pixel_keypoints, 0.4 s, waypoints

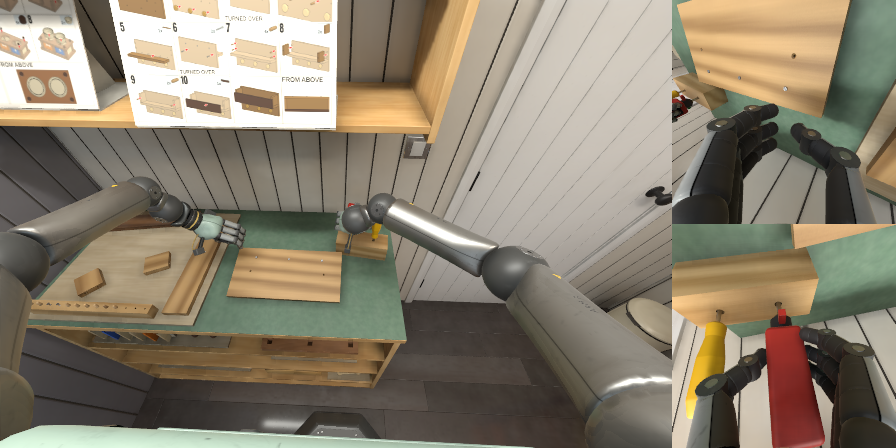R 58 0 859, 2 5 100, -99 -16 3, 35, tips 0 -25 143, 23 26 146, 0 28 147, -23 27 147. L -336 56 831, 52 42 74, -85 21 48, 13, tips 0 17 145, 23 -15 146, 0 -14 146, -23 -14 146. Base. Head 2 47. Camera 1641, 0 -68 -73

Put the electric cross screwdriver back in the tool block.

R517497504521501504510499503t500532486i500481495m500478494r500480494 L369501501398524501404522501t500500500i500500500m500500500r500500500 B500500500 E499500
